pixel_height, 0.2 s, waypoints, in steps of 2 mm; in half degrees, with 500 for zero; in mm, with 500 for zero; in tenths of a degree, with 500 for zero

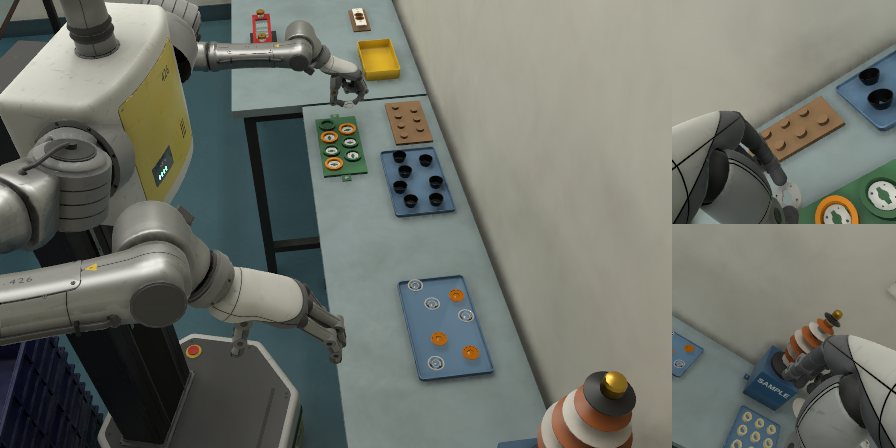R -84 679 467, 5 100 0, 100 -5 2, 104, tips 9 -10 133, 25 112 135, 7 113 135, -11 113 131. L 6 1040 1497, 7 100 -6, -98 6 -17, 12, tips 16 -30 122, 18 -69 124, 7 -48 71, -11 -45 63. Base. Camera 1920, -2 71 70, 100 3 0

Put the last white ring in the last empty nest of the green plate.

R284340621 L332109432500498500488t500496499i501506498m500500498r500500500 B500500500
